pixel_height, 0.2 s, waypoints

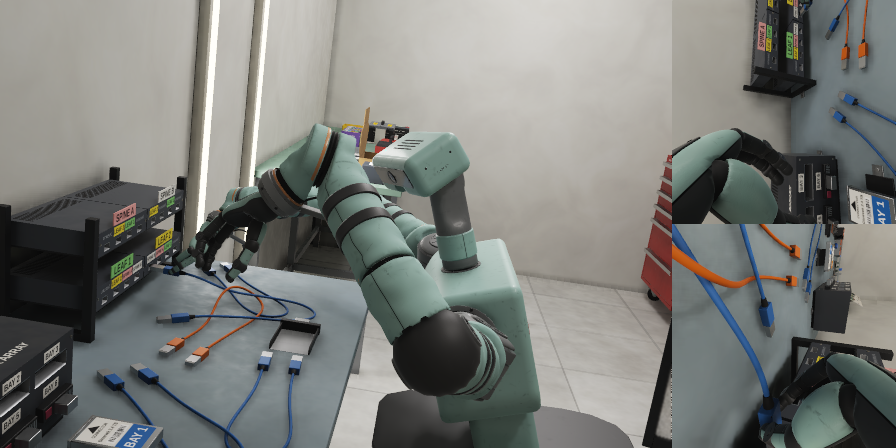R -282 492 1492, -70 71 9, -14 0 -99, 6, tips 13 27 104, 14 53 105, 6 38 53. L -120 301 934, -33 87 -37, 74 0 -68, 41, tips 13 -13 104, 18 -66 105, 4 -66 105. Base. Camera 561, 3 23 97, 99 -11 0

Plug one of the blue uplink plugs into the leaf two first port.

R170266071500500500494t502515495i502485495m500500500 L218267260500500500501t500500500i500500500m500500500 B500500500
